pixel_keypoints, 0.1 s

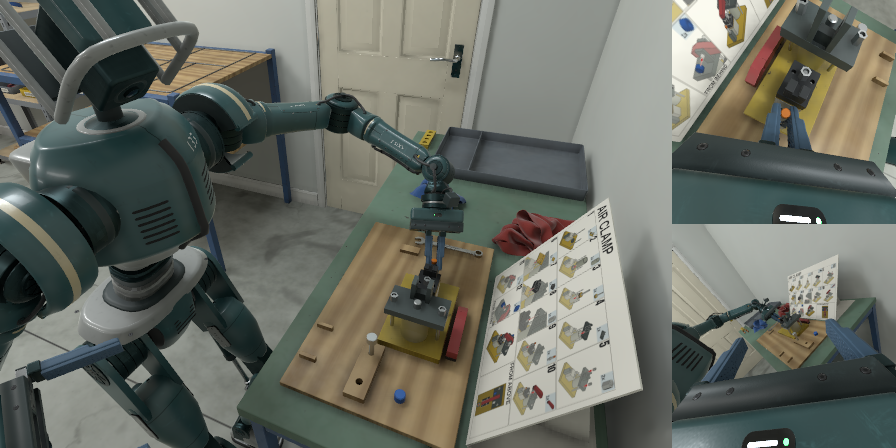R -223 183 424, 85 -28 45, 50 72 -49, 110. L 213 89 884, -7 99 -8, -99 -6 13, 11. Base. Camera 1542, -3 -80 -60

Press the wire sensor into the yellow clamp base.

R148850500 L599477499586557500607560498 B500500500
